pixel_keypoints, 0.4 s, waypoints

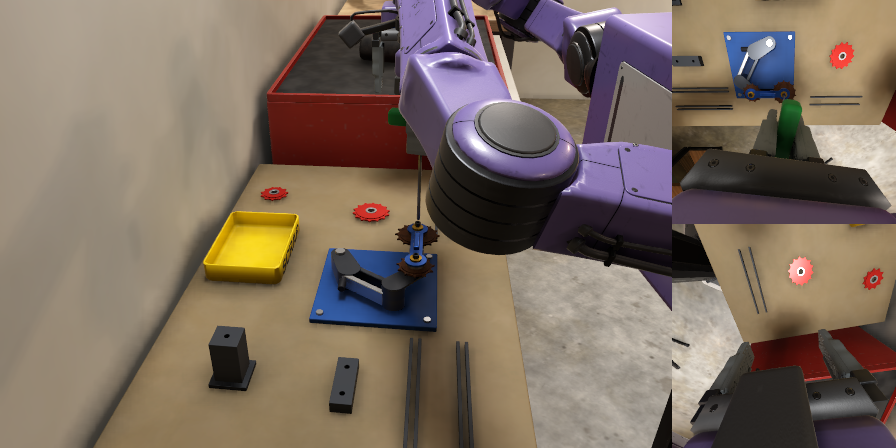R 120 -222 972, 3 86 51, -99 -5 14, 94. L 108 -106 775, 3 86 51, 33 -49 80, 21. Base. Camera 506, -3 -86 -51

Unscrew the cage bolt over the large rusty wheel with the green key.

R577173499610291499539289500 L587231502591372482576374522 B500500500
